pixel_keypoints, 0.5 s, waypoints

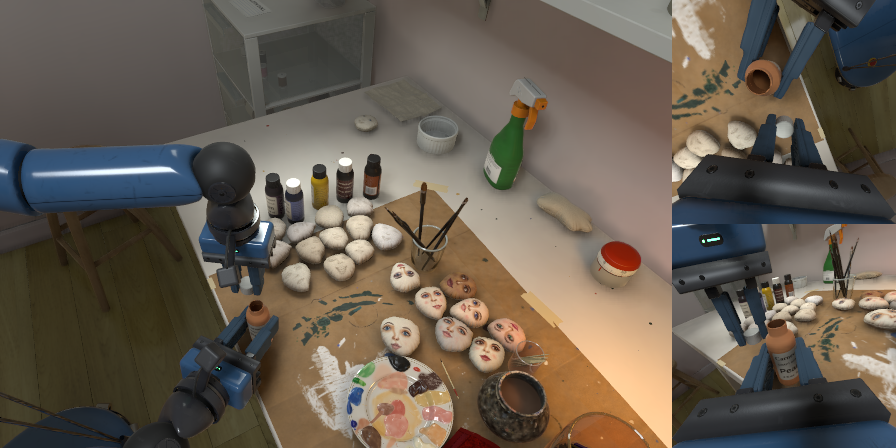R -114 147 687, 40 -53 74, 91 31 -27, 32. L -139 92 718, -1 69 73, -99 -10 8, 24. Camera 1397, 1 -68 -73

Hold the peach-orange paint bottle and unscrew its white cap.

R375739500401631505446659495 L403536544408606538420608540
